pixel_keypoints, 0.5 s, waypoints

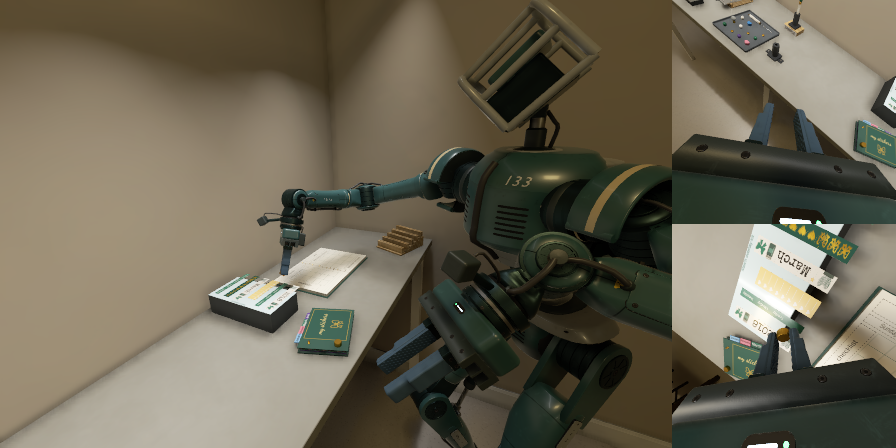R -150 134 887, -14 99 -3, -22 -1 97, 17. L 66 174 351, -77 62 14, -9 -32 94, 30. Base. Camera 510, -5 -95 -31

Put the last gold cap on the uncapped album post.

R461511449457577466450574435 B500500500
